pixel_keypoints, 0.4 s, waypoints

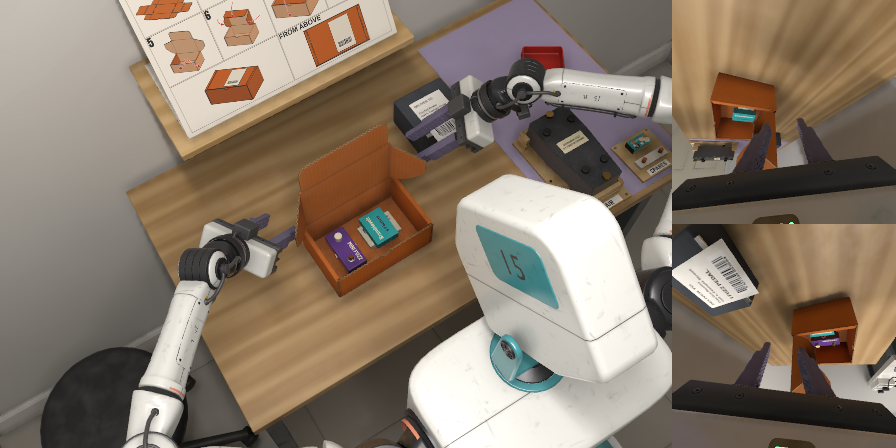R 153 -147 1408, -65 37 67, 3 89 -46, 50. L -107 6 1348, 37 -24 90, -89 -38 26, 49. Base. Camera 1341, -7 -46 -89

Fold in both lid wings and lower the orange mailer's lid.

R589340507539382496557426495 L425480523455453517480492509
